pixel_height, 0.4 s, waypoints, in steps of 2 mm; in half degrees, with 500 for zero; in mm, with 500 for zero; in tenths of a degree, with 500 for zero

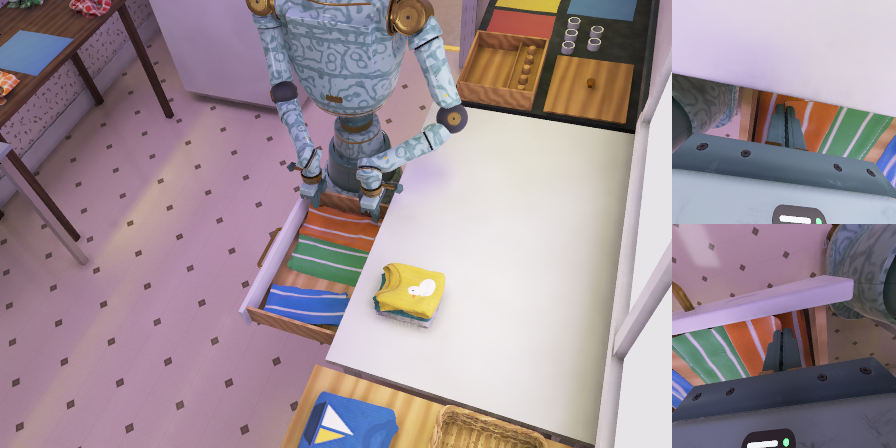R -246 1532 1281, -4 100 -7, 36 8 93, 2. L -44 1531 1201, 2 99 -10, -36 -9 -93, 2. Base. Camera 2279, -9 79 61, 99 11 0

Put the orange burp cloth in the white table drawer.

R317204366505500498498 L376217367505500498501 B500500500
